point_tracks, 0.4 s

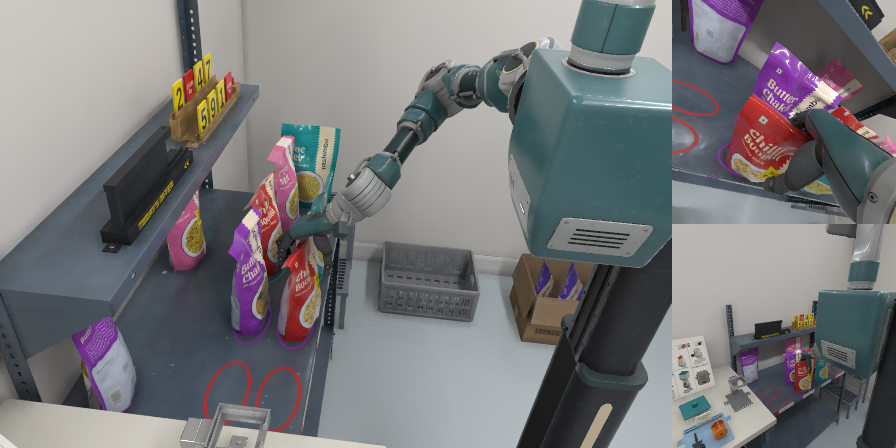R -64 85 1102, -9 82 56, -95 -24 19, 80, tips 15 -1 124, 21 95 125, 4 94 125, -13 95 122, -28 96 107. Base. Camera 850, 5 -83 -55
0: (307.9, 215.8, 1.035)
1: (326.9, 269.6, 1.093)
2: (281.8, 257.6, 1.111)
3: (0.015, -0.001, 0.124)
4: (0.021, 0.095, 0.125)
5: (0.004, 0.094, 0.125)
6: (-0.013, 0.095, 0.122)
7: (-0.028, 0.096, 0.107)
base: (0.000, 0.000, 0.000)

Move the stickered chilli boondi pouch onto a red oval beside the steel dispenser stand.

0: (307.5, 215.2, 1.035)
1: (322.1, 267.9, 1.095)
2: (285.5, 258.2, 1.110)
3: (0.015, 0.014, 0.124)
4: (0.021, 0.082, 0.126)
5: (0.004, 0.081, 0.125)
6: (-0.013, 0.081, 0.122)
7: (-0.030, 0.094, 0.108)
